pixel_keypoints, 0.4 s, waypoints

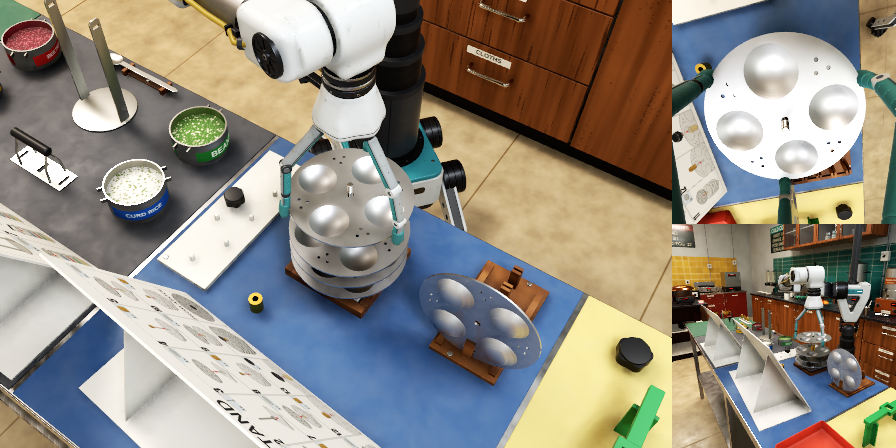R 17 -34 945, 2 61 79, 98 -18 12, 161, tips 0 -86 200, 75 45 199, -75 45 200. Base. Camera 879, 0 -62 -79

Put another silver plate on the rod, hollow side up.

R511399536453504533569472531t500537504i448470502m551470503 B500500500
